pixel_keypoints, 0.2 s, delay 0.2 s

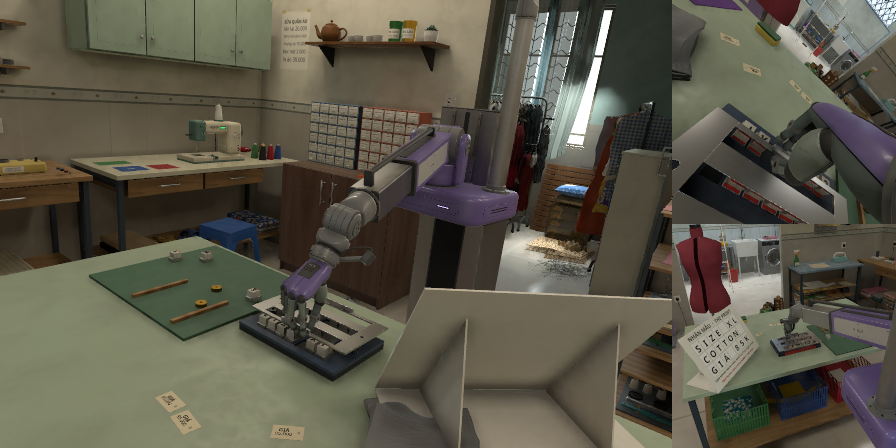R -62 209 941, -8 96 27, -64 16 -75, 16, tips 15 32 122, 24 63 123, 6 63 123, -9 31 79, -18 32 70. Base. Camera 518, 8 -96 -27

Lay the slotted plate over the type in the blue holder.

R472570500472649495464655505t500506500i500495499m500491500r500500500l500500501 B500500500
